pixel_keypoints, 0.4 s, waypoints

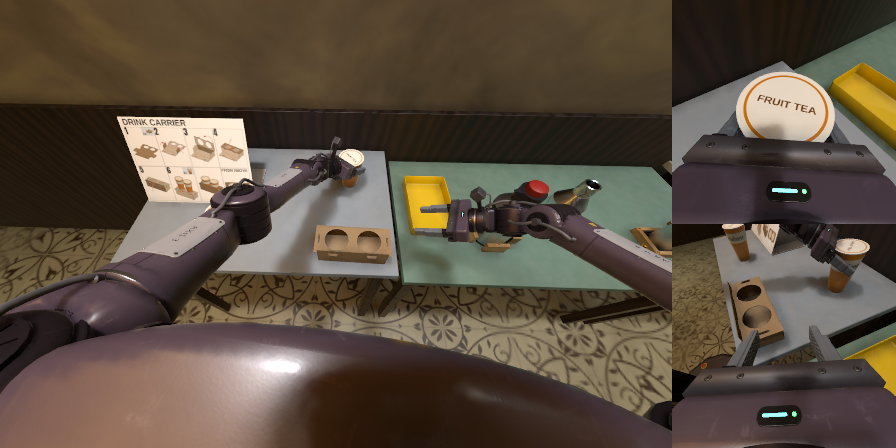R 250 -11 664, -80 -1 60, 38 -78 49, 70. L 65 -229 880, 59 -27 76, 74 57 -36, 85. Base. Camera 709, 0 -54 -84

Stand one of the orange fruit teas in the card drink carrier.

R632493500 L497406443526412450508394447 B500500500
